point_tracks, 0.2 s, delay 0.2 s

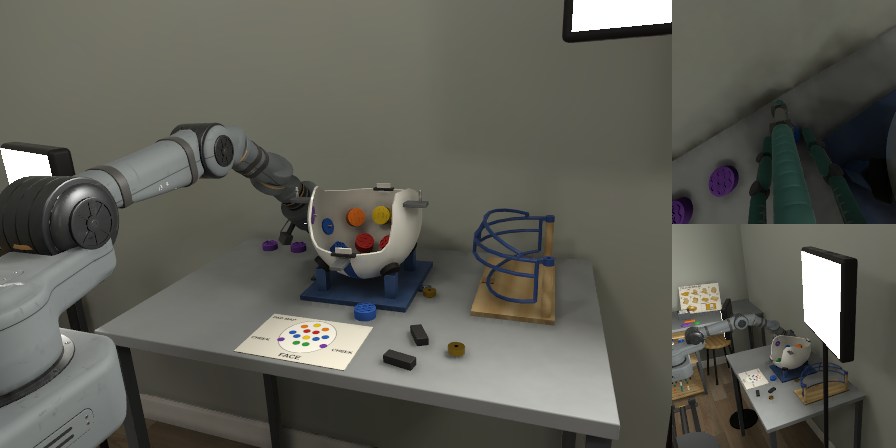R 19 42 1267, 52 50 69, 85 -30 -43, 61. Base. Camera 437, -7 -96 -29
0: (316.4, 215.4, 1.184)
1: (328.9, 244.3, 1.284)
2: (356.7, 235.0, 1.250)
base: (0.000, 0.000, 0.000)

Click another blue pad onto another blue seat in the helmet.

0: (317.0, 216.1, 1.186)
1: (332.5, 243.8, 1.283)
2: (354.0, 236.6, 1.256)
